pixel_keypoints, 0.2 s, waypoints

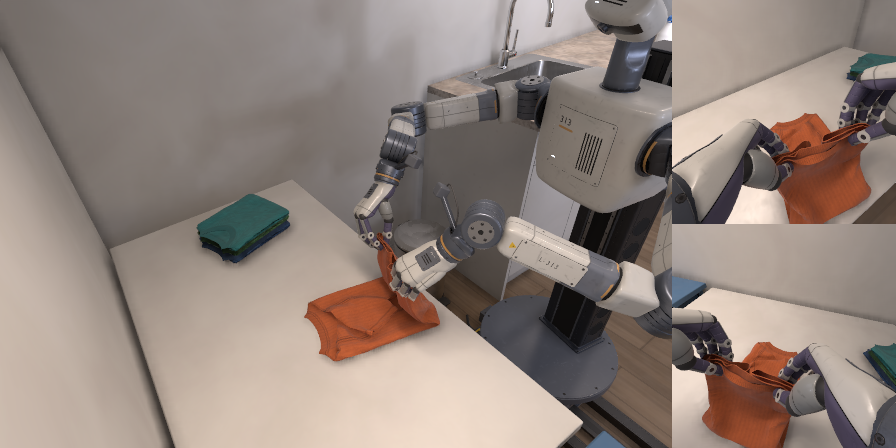R 105 44 969, 28 93 23, -92 33 -22, 1, tips 16 38 124, 21 54 125, 4 54 125, -13 49 122, -28 51 110. L 149 116 891, -3 48 88, 92 -33 22, 0, tips 15 -42 123, 20 -57 125, 4 -57 125, -13 -53 121, -28 -55 110. Base. Camera 1567, -8 -80 -59

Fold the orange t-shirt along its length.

R525464506540536505535539507t501516494i500492497m500496498r500499500 L572557507565588506559592507t502487495i500508497m500503499r500500500l500500500 B500500500
